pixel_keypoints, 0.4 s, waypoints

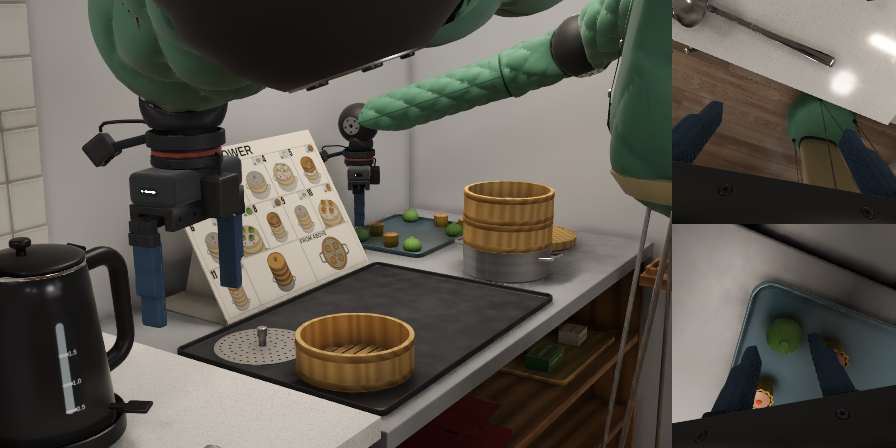R 52 -14 1983, 2 97 24, 5 -24 97, 46. L -131 63 836, 2 97 24, 45 -22 86, 110. Base. Camera 529, -1 -97 -25

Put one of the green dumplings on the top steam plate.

R522433505 L352410500 B500500500
